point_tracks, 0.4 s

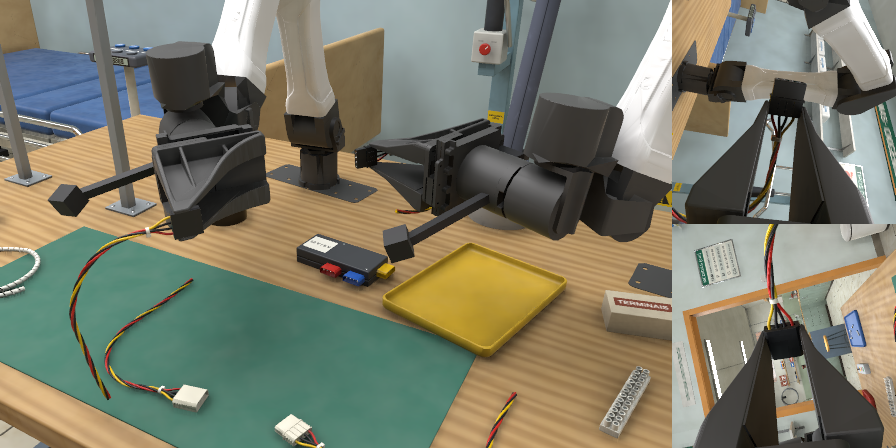R -127 -4 492, 41 46 -79, 2 86 51, 23. L 47 -71 632, -64 -38 67, -2 -86 -51, 22. Camera 393, 0 -89 -45
0: (155.2, 162.0, 0.587)
1: (176.6, 194.8, 0.481)
2: (184.7, 239.8, 0.503)
10: (469.0, 196.5, 0.552)
11: (379.7, 137.4, 0.621)
12: (378.9, 174.1, 0.643)

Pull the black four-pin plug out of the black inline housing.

0: (155.3, 162.1, 0.587)
1: (177.7, 200.3, 0.484)
2: (183.9, 234.7, 0.501)
10: (469.1, 196.5, 0.552)
11: (379.6, 141.9, 0.624)
12: (379.0, 169.8, 0.640)
